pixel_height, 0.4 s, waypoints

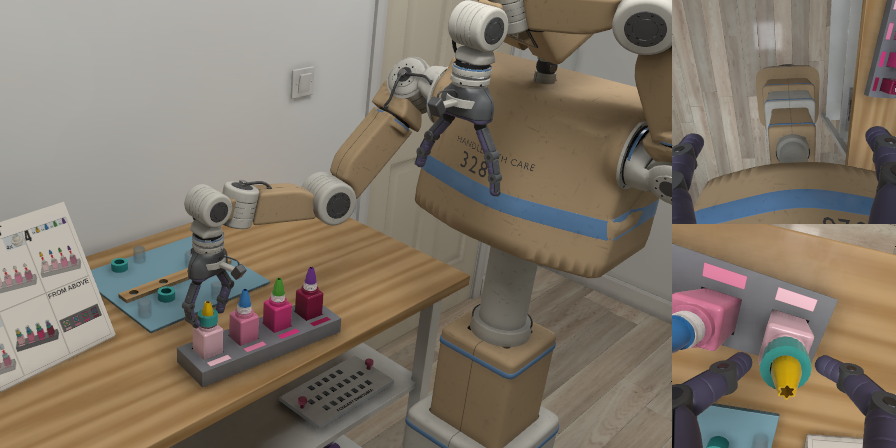R -193 849 1307, 0 100 0, -58 0 -82, 51, tips 0 -34 146, 0 33 147. L 228 464 1172, 0 100 0, -72 0 70, 126, tips 0 75 146, 0 -74 147. Base. Camera 973, 3 44 90, 100 -7 0

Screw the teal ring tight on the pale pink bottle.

R207313124500392499501t500500500i500500500 L456172509 B500500500
